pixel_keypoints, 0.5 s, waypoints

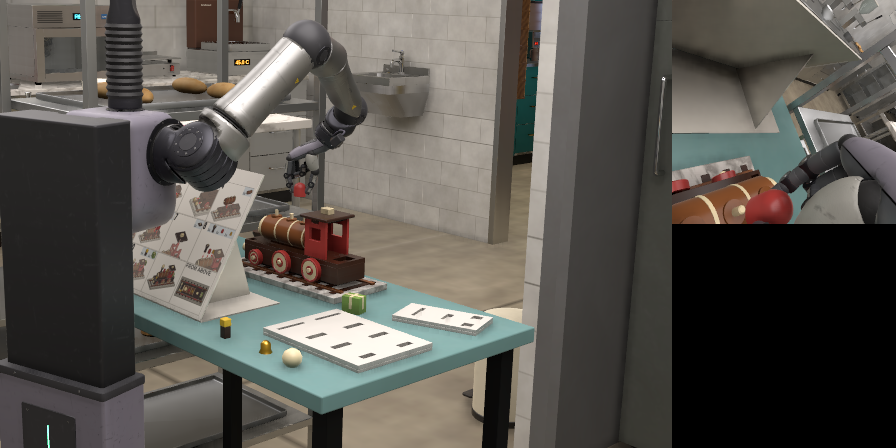R -76 -75 2196, -6 97 23, -96 -12 24, 11, tips 13 23 104, 13 56 105, 5 38 54, -9 35 49. Base. Camera 615, 2 -97 -22

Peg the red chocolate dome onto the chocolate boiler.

R458386508460469508450467507t500506499i501493498m500500500r500501499 B500500500
